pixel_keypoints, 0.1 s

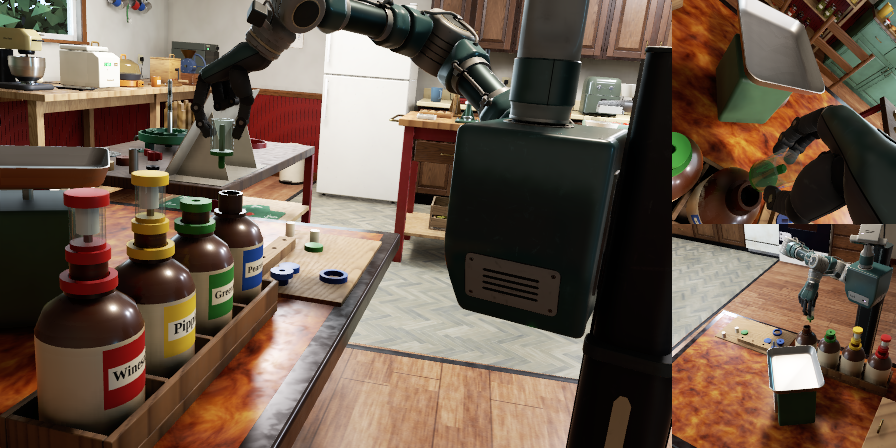R -176 -147 968, -6 97 26, -97 -12 23, 30, tips 15 24 124, 24 70 125, 7 69 125, -10 41 59, -22 41 53. Base. Camera 1202, 7 -96 -25

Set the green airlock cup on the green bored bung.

R374233440385361445362358438t500506499i499496499m500499500r501500501l501500500 B500500500
